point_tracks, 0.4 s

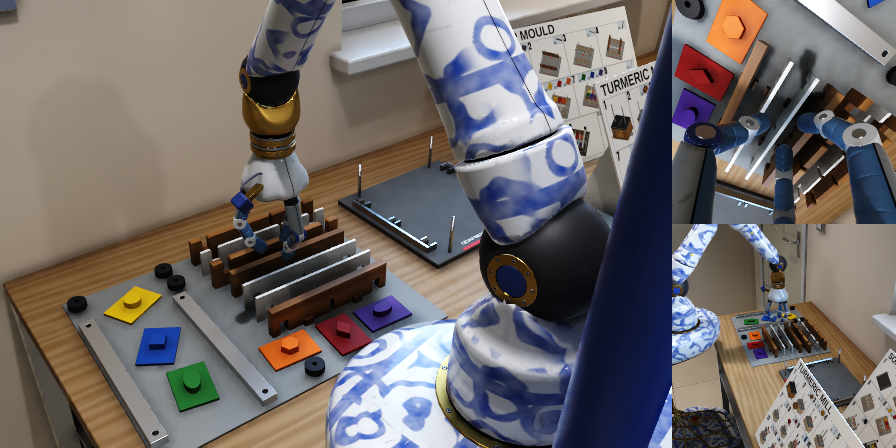R -84 27 976, -1 84 54, -61 -43 67, 30, tips 0 -23 147, 20 12 146, -20 12 146. Base. Camera 662, 1 -84 -54
0: (273.3, 168.2, 0.912)
1: (286.5, 249.7, 0.959)
2: (267.5, 234.2, 0.993)
3: (0.000, -0.023, 0.147)
4: (0.020, 0.012, 0.146)
5: (-0.020, 0.012, 0.146)
base: (0.000, 0.000, 0.000)

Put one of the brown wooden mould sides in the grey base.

0: (270.4, 153.2, 0.995)
1: (282.8, 229.3, 1.042)
2: (265.4, 215.0, 1.077)
3: (0.000, -0.023, 0.146)
4: (0.020, 0.011, 0.146)
